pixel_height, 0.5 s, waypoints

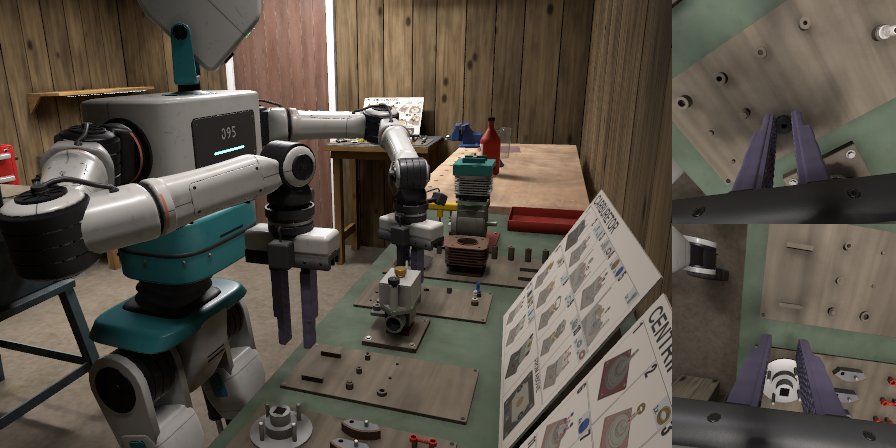R -69 385 732, 0 100 0, 93 0 -36, 29. L 140 464 1046, 0 100 0, 72 0 -69, 18. Base. Camera 480, -1 28 96, 100 3 0

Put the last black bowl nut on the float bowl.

R296335096 L409260093500500500490 B500500500
